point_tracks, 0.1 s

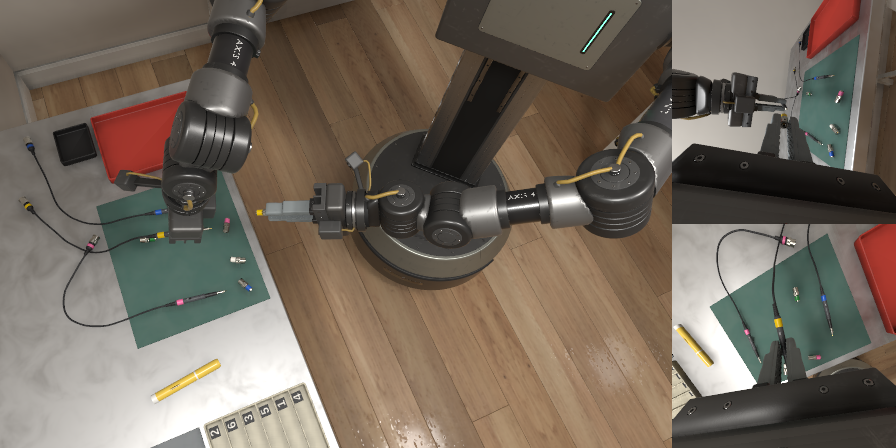R -258 10 923, -30 41 86, -14 -91 39, 9. L -101 -20 918, -99 2 13, 12 39 91, 11. Camera 996, 9 -39 -92
0: (184.8, 196.0, 0.820)
1: (180.0, 236.9, 0.917)
2: (179.4, 221.1, 0.928)
10: (345.8, 209.5, 0.902)
11: (275.7, 214.8, 0.932)
12: (271.5, 207.0, 0.903)

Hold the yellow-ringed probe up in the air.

0: (203.1, 182.4, 0.815)
1: (202.2, 220.1, 0.918)
2: (203.2, 209.1, 0.926)
10: (345.9, 209.1, 0.902)
11: (275.1, 213.1, 0.927)
12: (272.4, 208.1, 0.908)
